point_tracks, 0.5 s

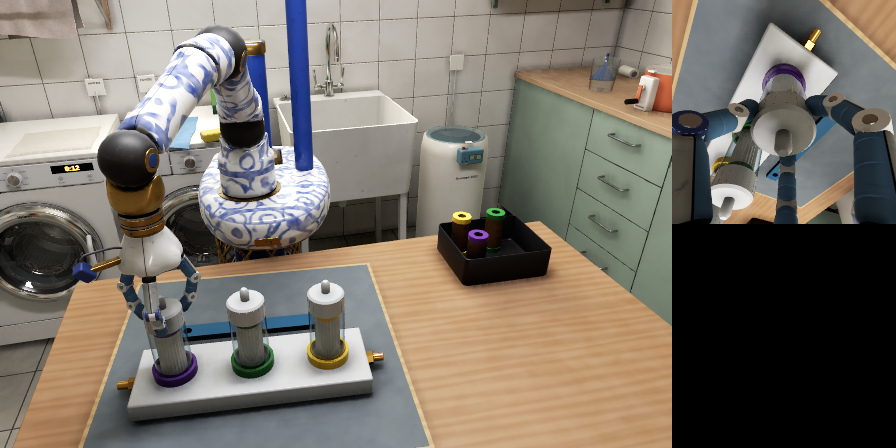R -263 137 780, 2 88 47, -19 -46 87, 50, tips 0 -34 145, 31 13 145, -25 20 145. Base. Camera 1507, -2 -88 -47
0: (147.4, 244.9, 0.724)
1: (160.1, 327.4, 0.749)
2: (165.1, 299.3, 0.810)
3: (0.000, -0.034, 0.145)
4: (0.031, 0.013, 0.145)
5: (-0.025, 0.020, 0.145)
base: (0.000, 0.000, 0.000)

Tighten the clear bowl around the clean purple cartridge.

0: (147.7, 245.0, 0.724)
1: (161.0, 328.0, 0.748)
2: (164.5, 298.9, 0.811)
3: (0.000, -0.035, 0.145)
4: (0.032, 0.013, 0.145)
5: (-0.026, 0.020, 0.145)
